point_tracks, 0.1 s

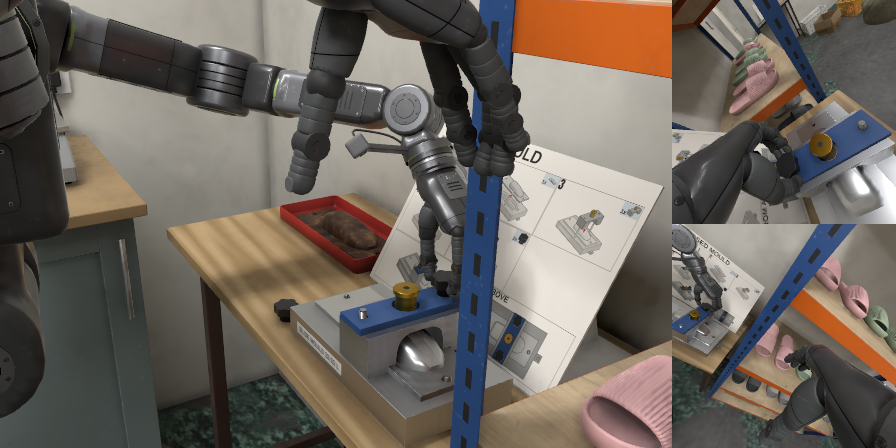R 34 -38 415, 1 93 37, 92 -15 37, 96, tips 15 -12 123, 21 106 124, 4 106 125, -13 107 122, -28 104 102. L 144 70 893, 0 93 37, -50 -31 81, 33, tips 22 -21 124, 25 -70 125, 6 -69 125, -10 -41 61, -21 -40 55. Base. Camera 524, -1 -93 -37
0: (396.6, -52.9, 0.371)
1: (302.3, 172.8, 0.394)
2: (472.6, 149.7, 0.436)
3: (0.015, -0.012, 0.123)
4: (0.021, 0.106, 0.124)
5: (0.004, 0.106, 0.125)
6: (-0.013, 0.107, 0.122)
7: (-0.028, 0.104, 0.102)
10: (451.0, 189.5, 0.849)
11: (433.2, 269.3, 0.914)
12: (458.9, 284.7, 0.872)
13: (0.022, -0.021, 0.124)
14: (0.025, -0.070, 0.125)
15: (0.006, -0.069, 0.125)
16: (-0.010, -0.041, 0.061)
17: (-0.021, -0.040, 0.055)
base: (0.000, 0.000, 0.000)

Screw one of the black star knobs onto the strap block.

0: (395.8, -53.1, 0.370)
1: (301.6, 172.7, 0.394)
2: (472.1, 149.5, 0.436)
10: (450.1, 187.1, 0.848)
11: (430.7, 266.2, 0.916)
12: (459.8, 283.5, 0.868)
13: (0.021, -0.016, 0.123)
14: (0.025, -0.076, 0.125)
15: (0.006, -0.075, 0.124)
16: (-0.010, -0.041, 0.062)
17: (-0.021, -0.039, 0.056)
